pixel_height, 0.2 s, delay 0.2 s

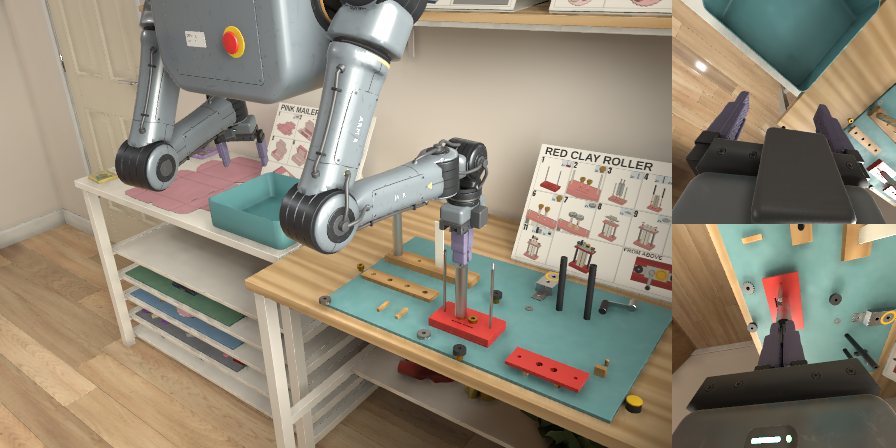R 212 604 1087, 0 100 1, 65 -1 76, 8. L -273 517 1512, 6 97 25, 98 -1 -19, 94. Base. Camera 783, -3 43 90, 100 7 0

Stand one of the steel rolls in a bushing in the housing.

R461255178500500500515 L244159267 B500500500
